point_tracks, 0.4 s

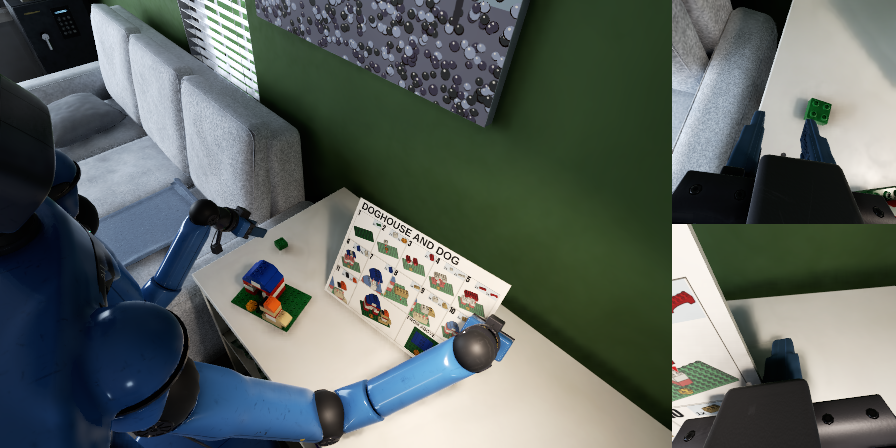R 369 244 935, 52 4 85, 74 48 -47, 0. L -244 15 1242, 44 19 88, 73 50 -47, 41. Base. Camera 978, 0 -70 -72
0: (483.3, 338.1, 0.832)
1: (489.7, 325.1, 0.939)
2: (497.7, 330.3, 0.930)
10: (230.0, 220.2, 1.136)
11: (262.2, 232.8, 1.227)
12: (249.7, 222.9, 1.256)
base: (0.000, 0.000, 0.000)

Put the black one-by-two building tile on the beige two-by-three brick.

0: (467.0, 327.1, 0.850)
1: (474.9, 315.4, 0.958)
2: (482.9, 320.7, 0.948)
10: (230.0, 220.2, 1.136)
11: (262.2, 232.8, 1.227)
12: (249.7, 223.0, 1.256)
